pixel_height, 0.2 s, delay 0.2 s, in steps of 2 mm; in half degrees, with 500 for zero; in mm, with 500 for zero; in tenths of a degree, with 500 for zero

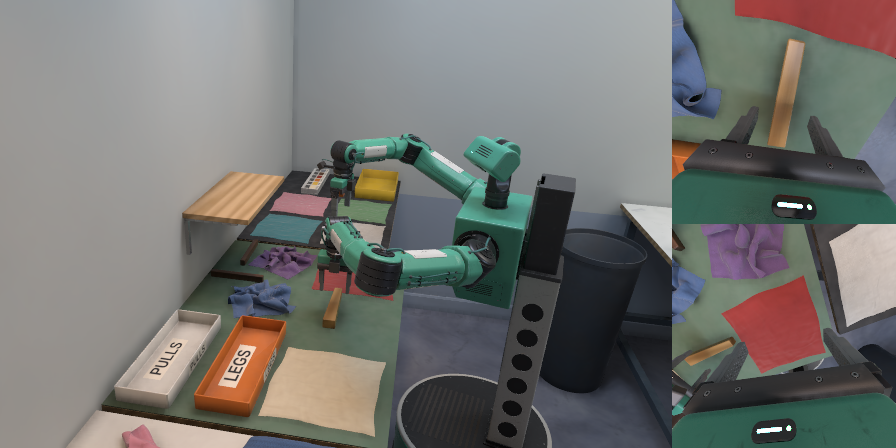R 51 718 1818, 0 100 0, 39 0 92, 110. L 35 866 1505, -1 100 1, 99 1 -15, 72. Base. Camera 1754, 2 39 92, 100 -5 0

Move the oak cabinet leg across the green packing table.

R340207518500500500500 L333300421500500500493
